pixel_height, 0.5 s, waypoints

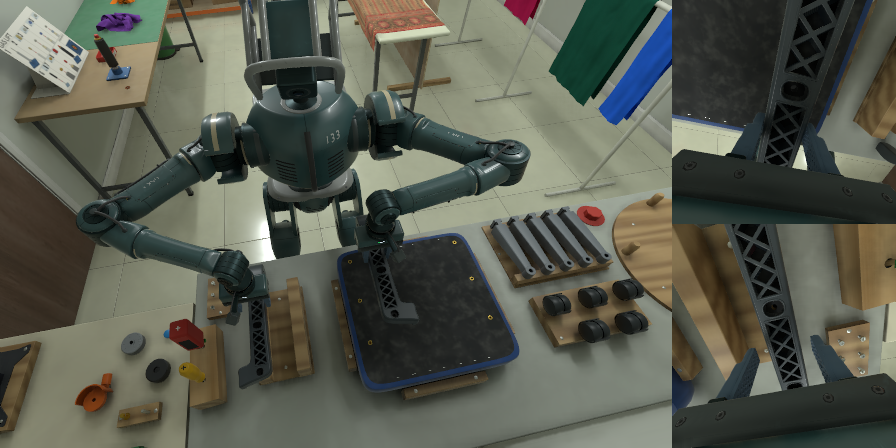R -245 839 333, 0 100 0, -98 0 -19, 65. L 83 769 437, 0 100 0, -98 0 -19, 46. Base. Camera 968, -2 82 58, 100 3 0

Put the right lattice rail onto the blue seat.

R256308094499499501500 L375254200500500500490 B500500500
